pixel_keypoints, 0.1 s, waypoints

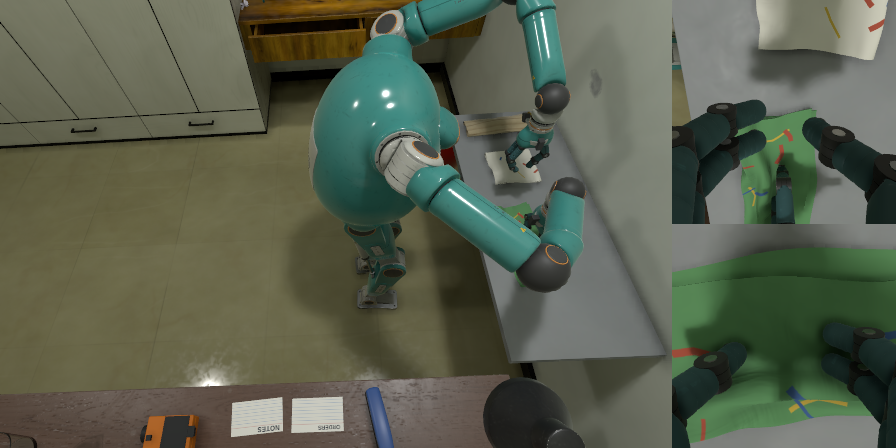R 569 50 1109, 4 54 84, 8 83 -55, 51, tips 0 -34 146, 12 34 147, -12 34 146. L 544 -174 1105, 10 54 84, 99 -8 -7, 24, tips 0 21 145, 12 -20 147, -12 -20 146. Base. Camera 1840, -5 -53 -85

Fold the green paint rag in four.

R708491503688514499694537507t500509500i500491500m500490500 L698365500691409500678411500t500501500i500500500m500500500 B500500500
